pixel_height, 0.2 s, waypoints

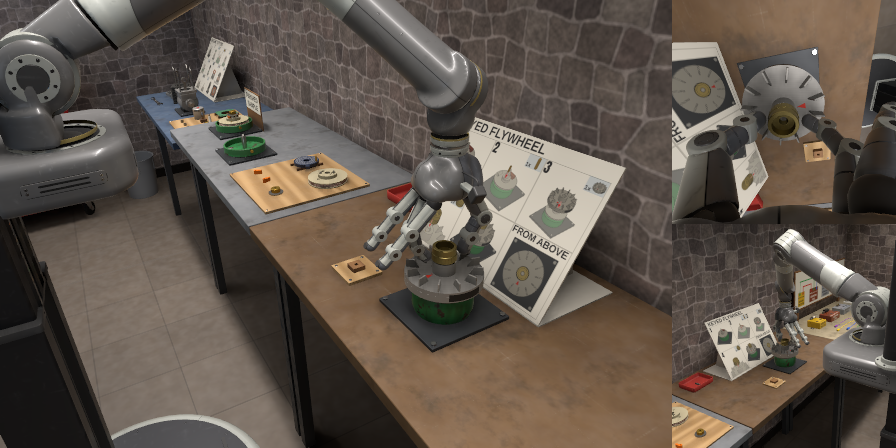R 162 467 776, 0 100 0, -97 0 -24, 49, tips 0 -37 176, 30 123 159, 0 35 178, -30 125 157. Base. Camera 606, -3 47 88, 100 6 0

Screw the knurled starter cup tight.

R444246139500445500501t500500500i500502498m500499500r500500500 B500500500
